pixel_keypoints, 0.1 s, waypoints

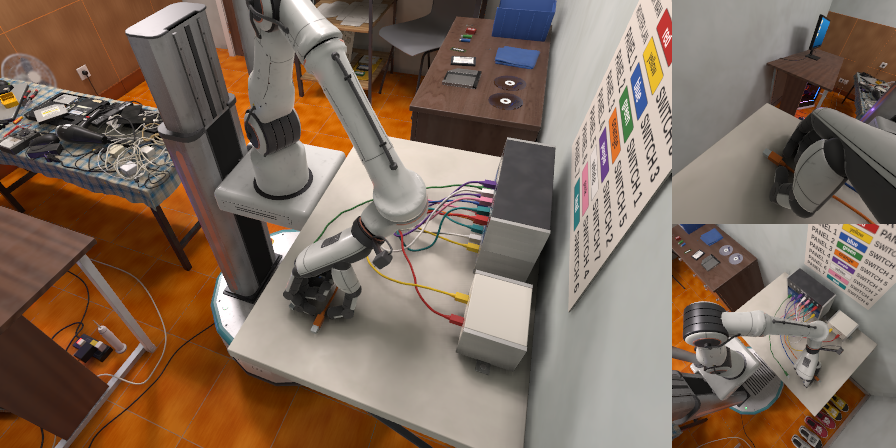R -28 183 790, -1 89 45, -98 -11 19, 9, tips 25 44 154, 25 88 157, 9 61 105, -14 57 94, -31 56 84. Base. Camera 698, -5 -68 -73

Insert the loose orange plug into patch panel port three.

R493555511492641486476633492t500501500i500500500m500500500r500500500l501499501 B500500500
